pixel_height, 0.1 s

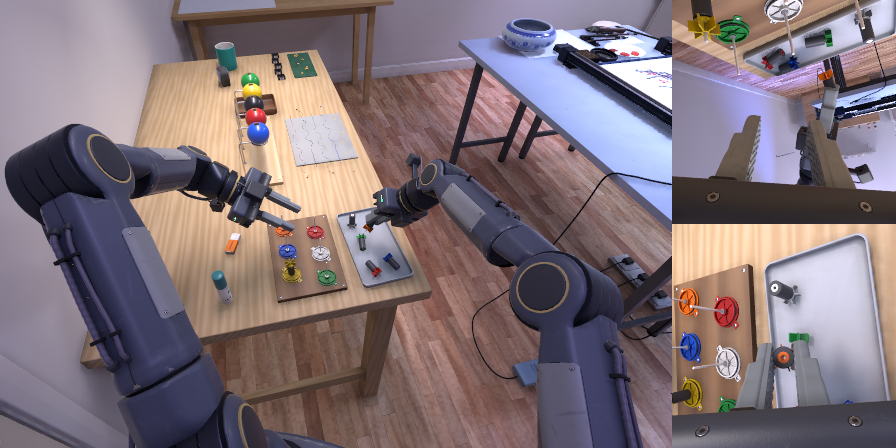R 91 626 606, -49 80 34, 87 44 22, 15. L -95 565 552, 84 53 -7, 24 -26 94, 36. Camera 722, 0 73 69, 100 0 0

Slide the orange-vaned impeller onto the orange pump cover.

R370215108493503518485 L298206182511485498500
